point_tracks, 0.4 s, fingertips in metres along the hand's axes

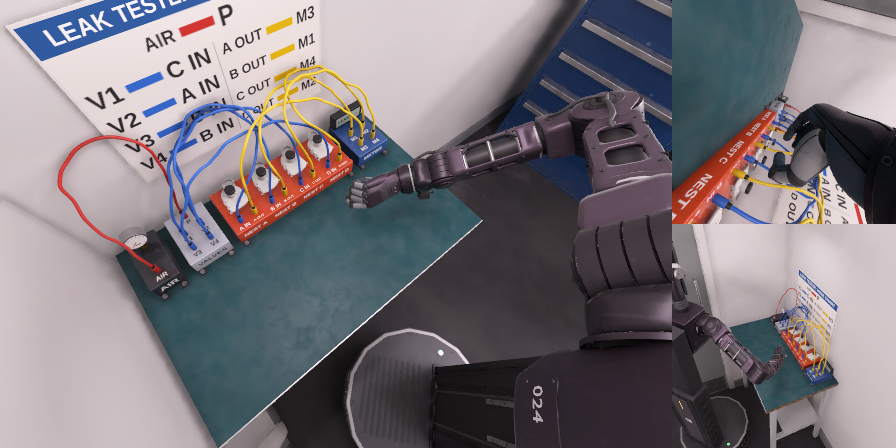R 36 -82 721, -73 -27 62, -59 71 -38, 10, tips 14 24 90, 14 56 92, 5 37 62, -9 34 56, -18 33 50. Base. Camera 1525, 4 -45 -89
0: (394.0, 199.7, 0.646)
1: (354.1, 183.8, 0.727)
2: (346.7, 192.4, 0.716)
3 thumb: (0.014, 0.024, 0.090)
4 index: (0.014, 0.056, 0.092)
5 middle: (0.005, 0.037, 0.062)
6 ring: (-0.009, 0.034, 0.056)
7 little: (-0.018, 0.033, 0.050)
base: (0.000, 0.000, 0.000)

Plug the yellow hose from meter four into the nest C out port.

0: (410.2, 207.8, 0.617)
1: (366.6, 190.2, 0.697)
2: (359.1, 199.2, 0.686)
3 thumb: (0.014, 0.023, 0.090)
6 ring: (-0.009, 0.034, 0.055)
